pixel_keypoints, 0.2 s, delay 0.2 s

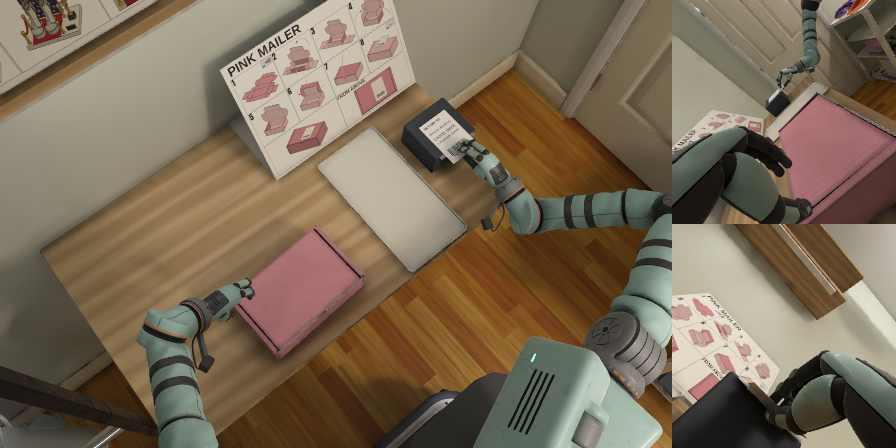R 278 -160 1442, -57 -51 65, -27 -64 -72, 1, tips 13 32 105, 18 46 105, 3 45 106. L -186 155 1267, 14 22 97, -66 75 -7, 36, tips 13 -15 104, 17 -64 105, 3 -64 105. Base. Camera 2222, 0 -37 -93

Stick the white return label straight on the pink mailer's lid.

R665427500626393499624386502t501511496i499494497m501495498 L384608500t500500500i500500500 B500500500
